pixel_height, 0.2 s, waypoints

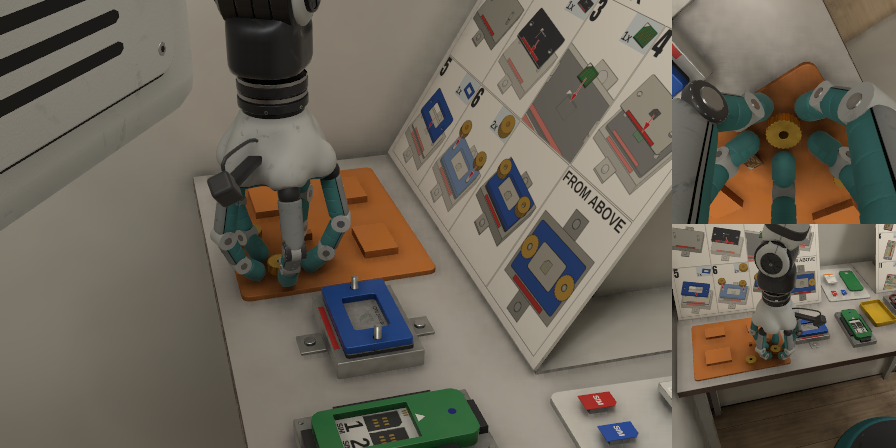R -57 404 644, 0 100 -1, -28 0 96, 35, tips 0 -26 147, 25 -8 146, 15 21 146, -15 21 146, -25 -8 147. Camera 427, -1 50 87, 100 1 0

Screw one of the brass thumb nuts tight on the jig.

R280256023500500500501t500501500i500500500m500500500r499500500l500500500
